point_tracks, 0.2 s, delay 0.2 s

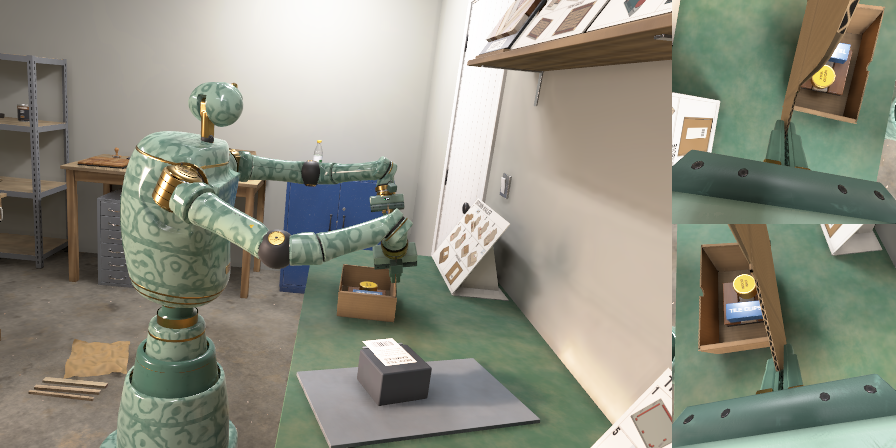R 162 146 1457, 9 66 74, 100 -8 -5, 2. L 176 26 1762, 8 99 -11, -99 8 7, 2. Base. Camera 632, 10 -96 -24
0: (393.7, 249.0, 1.368)
1: (390.2, 276.9, 1.458)
2: (398.4, 276.3, 1.457)
10: (385.3, 195.1, 1.776)
11: (385.1, 231.2, 1.763)
12: (391.8, 230.6, 1.762)
base: (0.000, 0.000, 0.000)

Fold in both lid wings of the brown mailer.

0: (387.9, 249.8, 1.370)
1: (387.9, 277.2, 1.460)
2: (396.5, 276.6, 1.456)
10: (381.1, 195.4, 1.776)
11: (383.1, 231.4, 1.762)
12: (390.0, 230.5, 1.762)
